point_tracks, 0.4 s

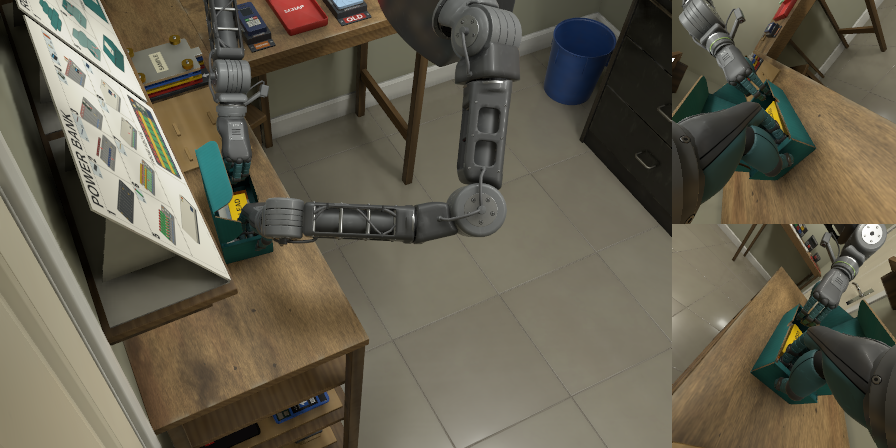R -231 -112 1670, -27 65 71, 31 76 -58, 4, tips 16 38 123, 24 56 124, 6 57 124, -10 43 56. L -167 39 1558, -27 66 71, 32 75 -58, 4, tips 16 -38 123, 20 -57 124, 4 -57 124, -12 -58 122. Base. Camera 2110, 0 -60 -80
0: (242.3, 134.4, 1.585)
1: (231.7, 169.6, 1.677)
2: (234.1, 177.2, 1.664)
3: (0.016, 0.038, 0.123)
4: (0.024, 0.056, 0.124)
5: (0.006, 0.057, 0.124)
6: (-0.010, 0.043, 0.056)
10: (267.6, 203.1, 1.473)
11: (257.6, 245.8, 1.551)
12: (254.6, 237.1, 1.564)
13: (0.016, -0.038, 0.123)
14: (0.020, -0.057, 0.124)
15: (0.004, -0.057, 0.124)
16: (-0.012, -0.058, 0.122)
base: (0.000, 0.000, 0.000)

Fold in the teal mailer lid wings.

0: (241.3, 133.5, 1.588)
1: (231.3, 170.4, 1.677)
2: (234.3, 176.5, 1.666)
3: (0.019, 0.064, 0.111)
4: (0.021, 0.045, 0.119)
5: (0.005, 0.045, 0.119)
6: (-0.010, 0.042, 0.056)
10: (277.4, 197.3, 1.481)
11: (267.7, 240.4, 1.558)
12: (264.1, 233.5, 1.569)
13: (0.018, -0.061, 0.113)
14: (0.020, -0.046, 0.120)
15: (0.005, -0.051, 0.121)
16: (-0.012, -0.053, 0.120)
